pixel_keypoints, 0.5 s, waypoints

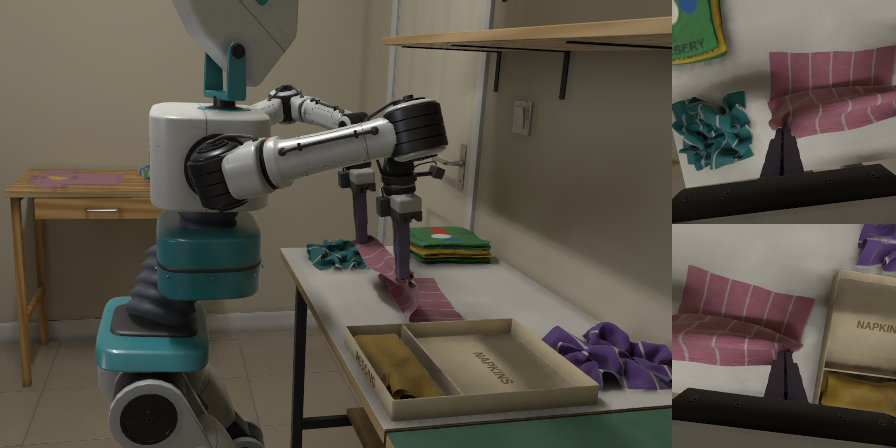R 135 97 1379, 6 96 26, 22 24 -95, 2. L 61 29 1609, 6 96 26, 22 24 -95, 2. Base. Camera 513, 5 -97 -23

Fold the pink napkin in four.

R549509502550592499553595503 L507467500511541503509539498 B500500500
